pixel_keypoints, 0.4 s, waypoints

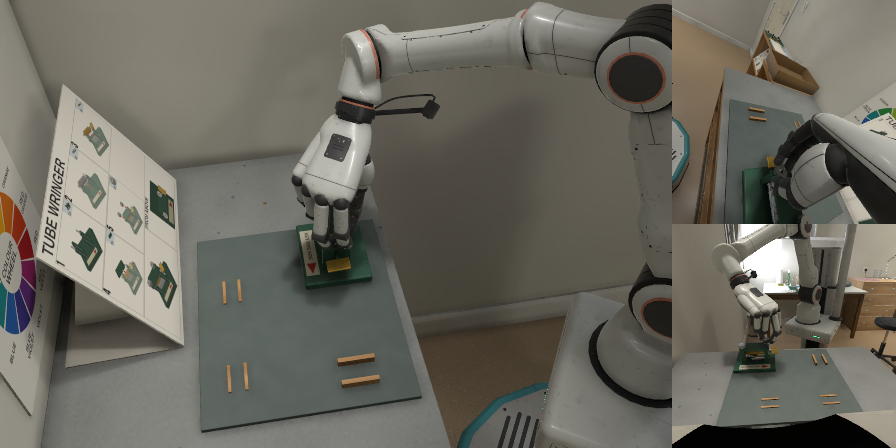R 16 12 1130, 2 70 72, -46 64 -61, 16, tips 22 49 176, 33 85 177, 8 87 177, -14 58 85, -30 58 77. Base. Camera 934, -2 -70 -72

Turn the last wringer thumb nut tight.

R508431498514506492504513505t502523492i499490497m500488495r499501496l500501497 B500500500
